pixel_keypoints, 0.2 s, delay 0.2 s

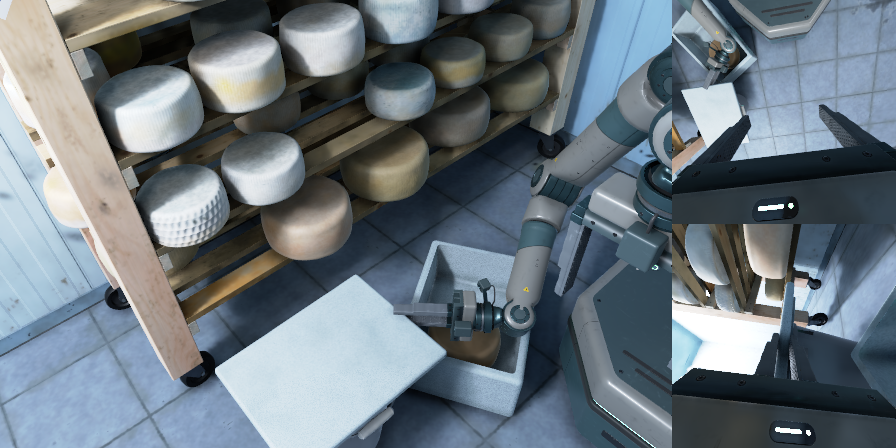R 142 203 1211, -99 -2 14, 8 73 68, 20. L 324 107 611, 8 73 68, 62 50 -60, 128. Camera 1271, -7 -73 -68

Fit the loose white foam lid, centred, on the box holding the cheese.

R615626488561617490561629485 L815528499845701499725584499
